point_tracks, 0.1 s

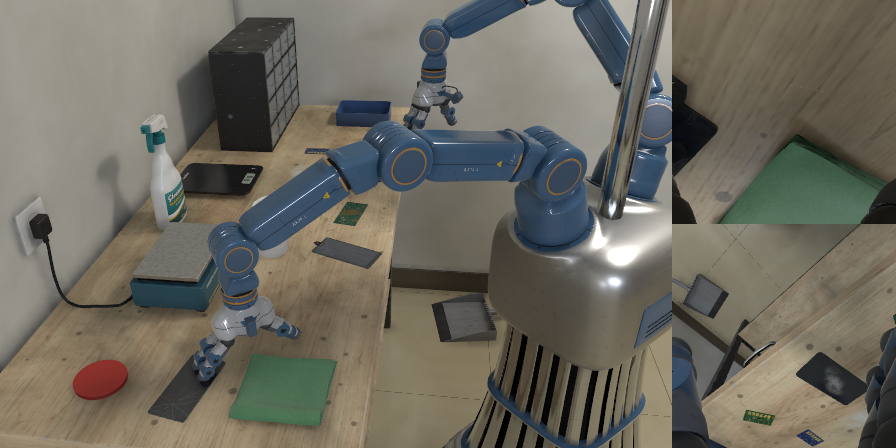R 236 -245 1606, 3 86 51, -81 32 -50, 115, tips 0 -72 116, 15 70 117, -15 70 117. L -155 227 1148, 5 86 51, 88 -28 38, 115, tips 0 89 103, 15 -86 107, -16 -86 107. Camera 784, -3 -86 -51
0: (432.4, 76.8, 1.545)
1: (449.7, 117.5, 1.639)
2: (409.8, 130.9, 1.573)
3: (0.000, -0.072, 0.116)
4: (0.015, 0.070, 0.117)
5: (-0.015, 0.070, 0.117)
10: (239.3, 297.0, 1.087)
11: (282.3, 338.1, 1.174)
12: (211.4, 364.9, 1.123)
13: (0.000, 0.089, 0.103)
14: (0.015, -0.086, 0.107)
15: (-0.016, -0.086, 0.107)

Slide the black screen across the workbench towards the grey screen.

0: (432.3, 76.8, 1.545)
1: (449.7, 117.5, 1.640)
2: (409.8, 130.9, 1.573)
10: (244.3, 289.2, 1.108)
11: (287.3, 329.4, 1.195)
12: (218.1, 356.4, 1.145)
14: (0.015, -0.084, 0.108)
15: (-0.015, -0.084, 0.108)
